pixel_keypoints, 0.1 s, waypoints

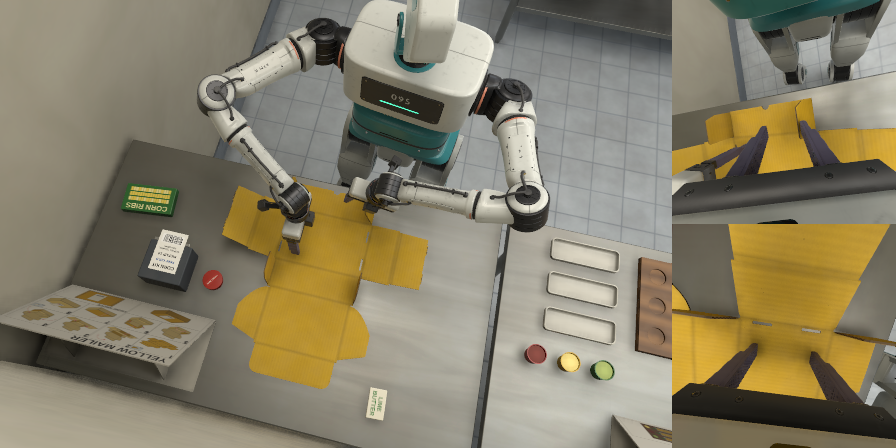R -103 29 1504, -1 36 93, 24 -91 35, 96. L 65 -61 1454, -23 9 97, 93 32 19, 60. Base. Camera 2272, 0 -35 -93

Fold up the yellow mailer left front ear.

R461493509459540509469490507 L524462523526477522498462521 B500500501
